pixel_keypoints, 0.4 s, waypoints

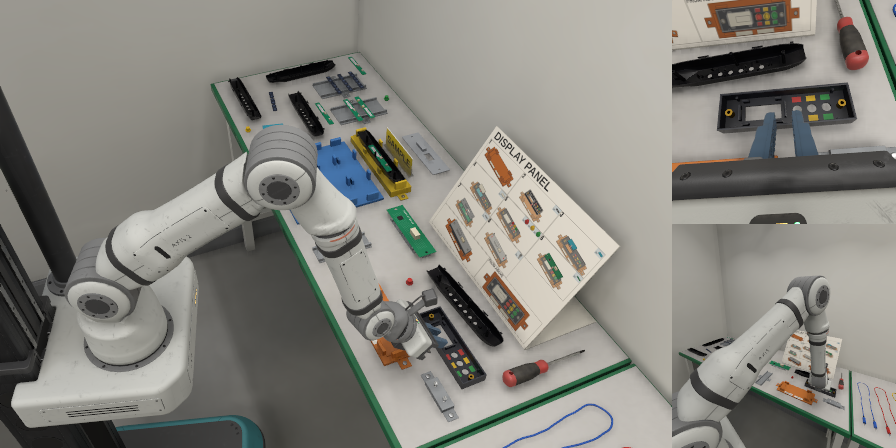R 209 234 1276, 66 31 69, 38 65 -65, 17. Base. Camera 1127, 0 -71 -70

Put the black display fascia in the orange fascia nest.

R582660531609666529618686530
